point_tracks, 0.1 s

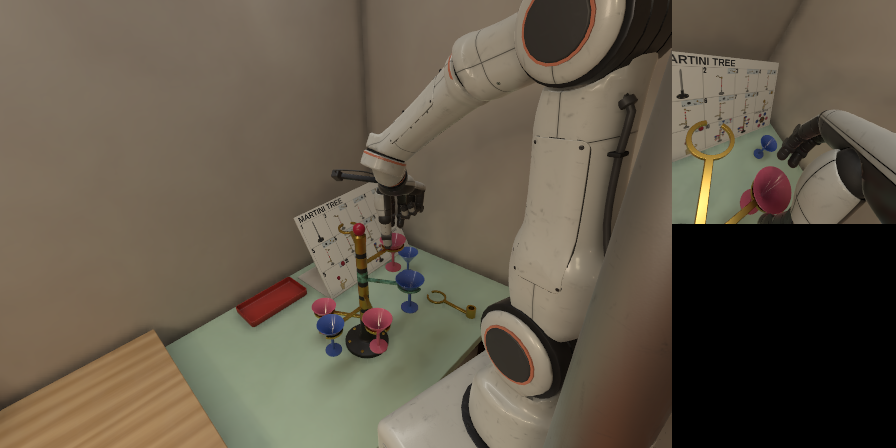R 148 17 935, 10 86 50, 33 -50 80, 80, tips 22 16 176, 34 117 178, 9 117 178, -14 57 94, -30 56 84. Base. Camera 790, -9 -87 -48
0: (390.0, 188.1, 0.876)
1: (387.0, 239.7, 0.896)
2: (394.7, 220.2, 0.975)
3: (0.022, 0.016, 0.176)
4: (0.034, 0.117, 0.178)
5: (0.009, 0.117, 0.178)
6: (-0.014, 0.057, 0.094)
7: (-0.030, 0.056, 0.084)
base: (0.000, 0.000, 0.000)

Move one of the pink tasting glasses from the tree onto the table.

0: (389.7, 195.4, 0.885)
1: (386.8, 246.4, 0.904)
2: (394.4, 226.9, 0.984)
4: (0.033, 0.117, 0.178)
7: (-0.031, 0.056, 0.084)
